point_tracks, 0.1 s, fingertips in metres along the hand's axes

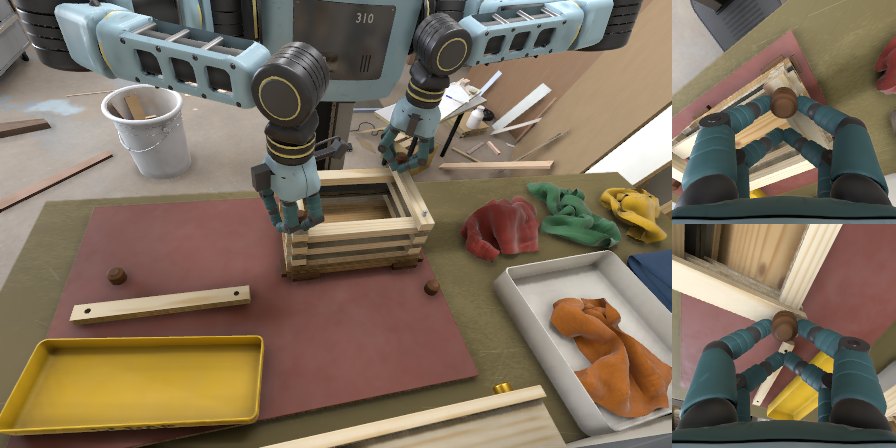R -74 -7 504, -12 64 76, 58 67 -47, 20, tips 19 -17 131, 19 19 131, -19 5 127, -19 -6 127. L 129 -124 637, -12 64 76, 93 35 -14, 19, tips 19 17 130, 19 -18 131, -19 -6 127, -19 5 127. Base. Camera 551, 12 -64 -76
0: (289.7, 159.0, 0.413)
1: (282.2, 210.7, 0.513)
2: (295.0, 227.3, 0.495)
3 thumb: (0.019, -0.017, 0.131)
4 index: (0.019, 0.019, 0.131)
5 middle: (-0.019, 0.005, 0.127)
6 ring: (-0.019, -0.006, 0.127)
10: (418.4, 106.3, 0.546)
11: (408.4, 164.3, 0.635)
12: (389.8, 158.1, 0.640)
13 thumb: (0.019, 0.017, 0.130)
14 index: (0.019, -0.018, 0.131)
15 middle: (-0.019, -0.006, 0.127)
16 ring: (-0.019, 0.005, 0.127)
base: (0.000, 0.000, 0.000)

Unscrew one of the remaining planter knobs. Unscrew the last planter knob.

0: (293.0, 161.3, 0.410)
1: (285.3, 217.6, 0.504)
2: (298.2, 224.9, 0.498)
3 thumb: (0.019, -0.002, 0.124)
4 index: (0.019, -0.005, 0.120)
5 middle: (-0.019, -0.006, 0.120)
6 ring: (-0.019, 0.006, 0.120)
10: (422.1, 106.1, 0.545)
11: (408.5, 161.7, 0.637)
12: (396.7, 160.9, 0.635)
13 thumb: (0.019, 0.001, 0.124)
14 index: (0.019, 0.005, 0.120)
15 middle: (-0.019, 0.005, 0.121)
16 ring: (-0.019, -0.005, 0.121)
